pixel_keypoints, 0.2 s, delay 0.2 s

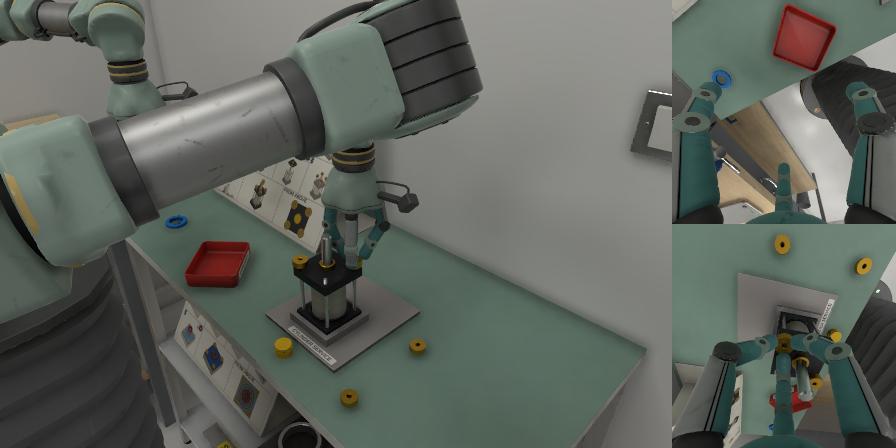R 28 46 763, 2 86 50, -92 22 -33, 17, tips 0 -17 147, 14 9 147, -14 7 146. L -335 -108 885, 2 86 50, 70 34 -62, 142, tips 0 82 147, 71 -41 147, -71 -41 147. Base. Camera 566, -3 -86 -50

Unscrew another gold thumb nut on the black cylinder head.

R517433495531538488504539503t500500500i500499500m499502501 L299310500336428500295392500 B500500500
